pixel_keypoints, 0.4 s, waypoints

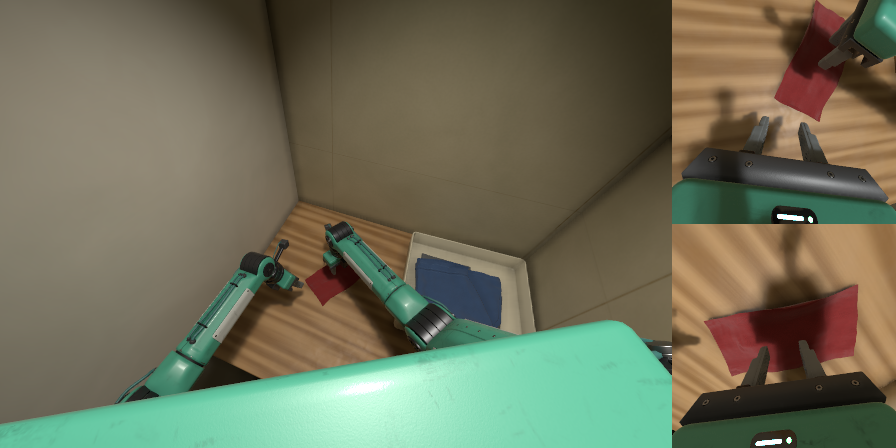R 12 164 953, 0 62 79, 81 -46 36, 44. L -143 197 874, 35 39 85, 78 38 -49, 44. Base. Head -9 52. Camera 905, 0 -62 -79

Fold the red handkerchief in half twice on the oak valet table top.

R502547539495577536508564536 L439572500 B500500500 E501501
